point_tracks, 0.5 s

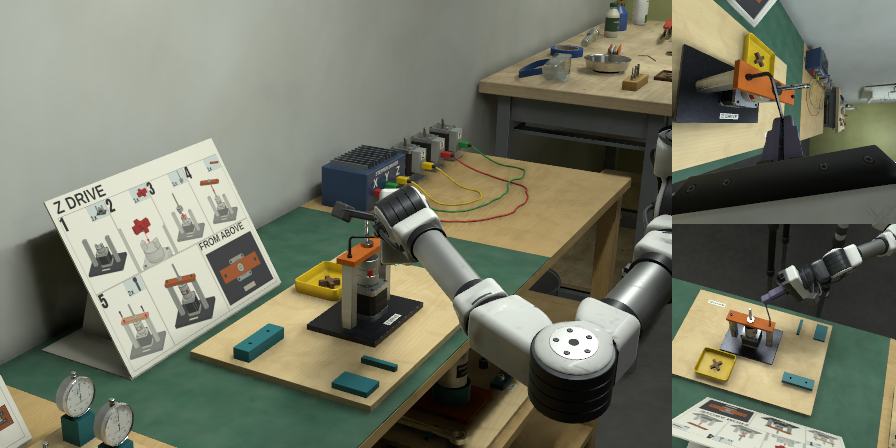R 89 20 1588, -2 15 99, -1 -99 15, 3. Base. Camera 761, 0 -94 -35
0: (396.3, 224.2, 1.469)
1: (390.5, 242.3, 1.586)
2: (390.3, 228.2, 1.590)
base: (0.000, 0.000, 0.000)

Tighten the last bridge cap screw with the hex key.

0: (386.6, 226.5, 1.462)
1: (389.1, 244.4, 1.578)
2: (389.7, 232.0, 1.581)
